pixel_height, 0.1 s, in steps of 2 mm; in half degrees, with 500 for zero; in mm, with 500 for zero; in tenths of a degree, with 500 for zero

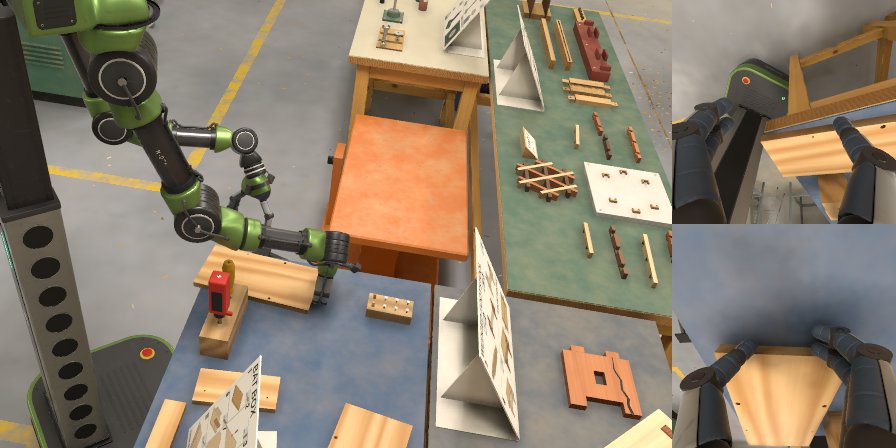R 84 1309 1294, -10 100 2, -10 1 -99, 60, tips 0 -39 146, 12 38 146, -12 38 147. L -131 1264 1511, -14 98 -14, 82 3 -58, 112, tips 0 65 146, 12 -64 146, -12 -64 146. Base. Camera 2108, 6 64 77, 100 -9 0

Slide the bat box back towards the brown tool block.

R311285399501497501501t500500500i500500500m500500500 L249219422500500500501t500500500i500500500m500500500 B500500500
